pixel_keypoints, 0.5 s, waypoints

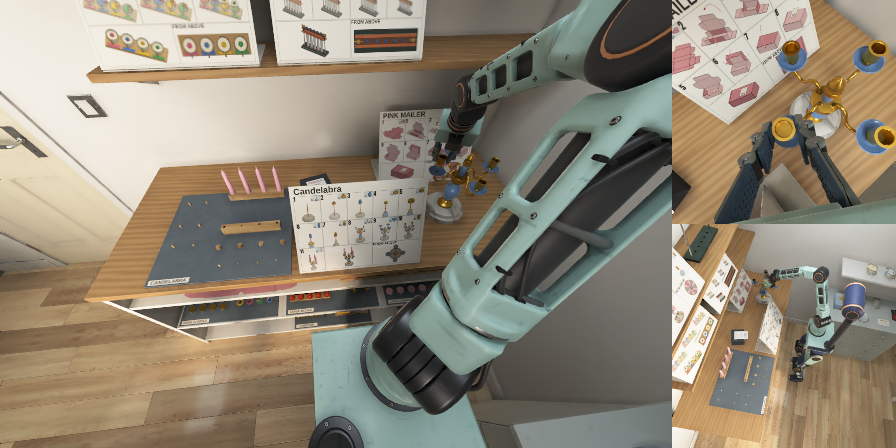R 344 -218 720, 21 18 96, 93 27 -26, 29. Base. Head -7 53. Camera 716, 0 -60 -80

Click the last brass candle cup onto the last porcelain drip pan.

R613377525597403520609408523
